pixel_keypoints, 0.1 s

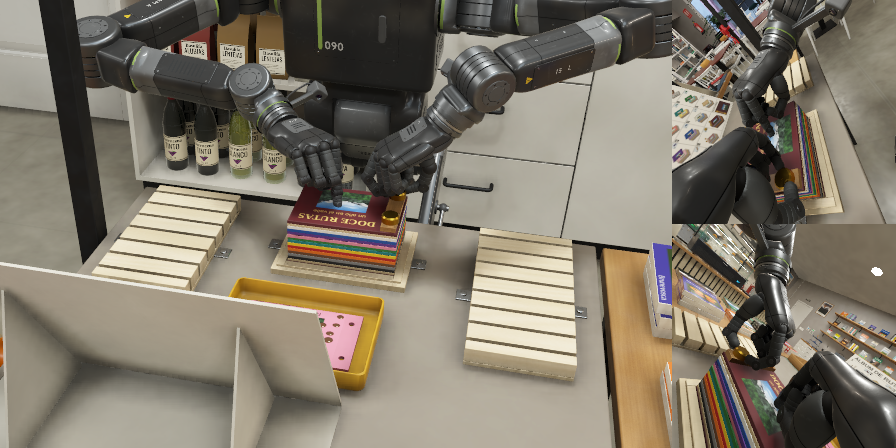R -2 -36 1256, 31 95 7, 51 -11 -85, 0, tips 21 44 80, 17 49 125, 6 43 74, -10 40 66, -23 39 60. L 91 -38 1266, -2 84 54, 99 -5 11, 9, tips 23 -30 106, 18 -64 108, 7 -45 62, -10 -43 56, -22 -41 51. Camera 1531, 2 -84 -54

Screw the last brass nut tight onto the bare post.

R473367506493482509500481509t500500500i503483492m500500500r500500501l500501501 L564356500565464497552462502t496476486i506525482m500500500r500500500l501501501
